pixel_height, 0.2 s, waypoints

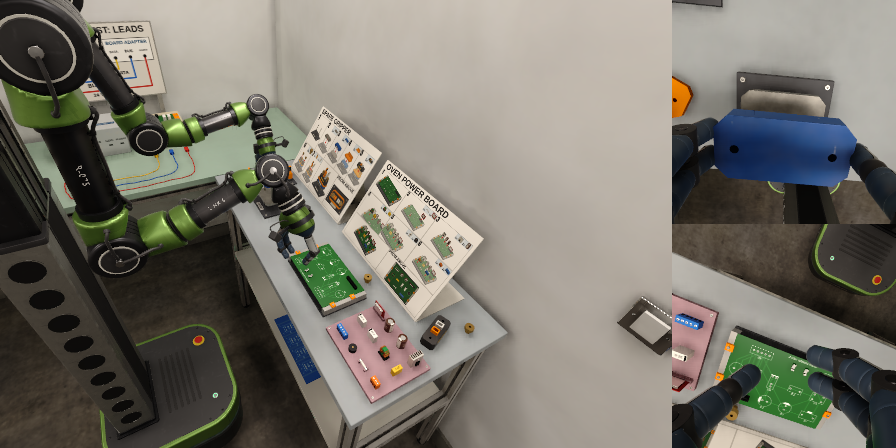R -54 654 645, 0 100 0, -85 0 53, 35, tips 0 -27 145, 12 26 147, -12 26 147. L -197 711 1091, -1 100 1, 49 1 -87, 97, tips 0 57 146, 12 -57 147, -12 -57 146. Base. Camera 847, 4 64 76, 100 -7 0

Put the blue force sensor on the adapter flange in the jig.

R296254193500500500499t500500500i500500500m500500500 L266175135500499499485t500485501i500513501m500512501 B500500500
